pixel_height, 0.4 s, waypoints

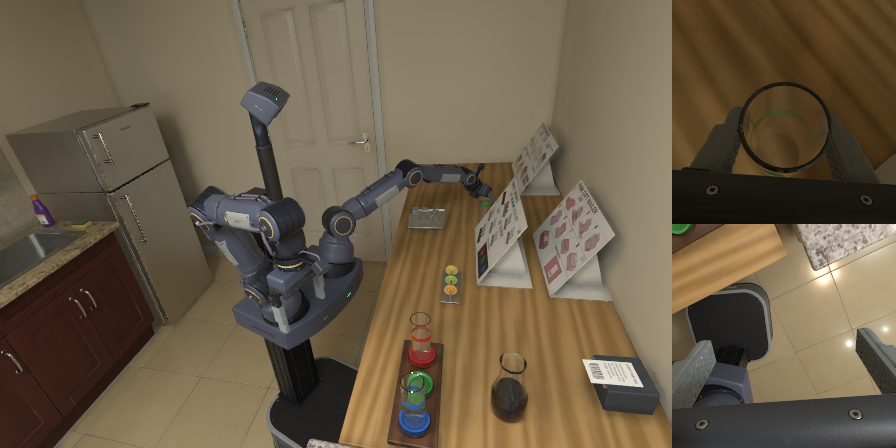R -147 557 654, 0 100 0, -59 0 -81, 110. L 596 863 1670, 58 71 40, 57 0 -82, 58. Base. Camera 991, -6 48 88, 99 13 0

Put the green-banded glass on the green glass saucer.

R302308433 L482179235501508500494 B500500500
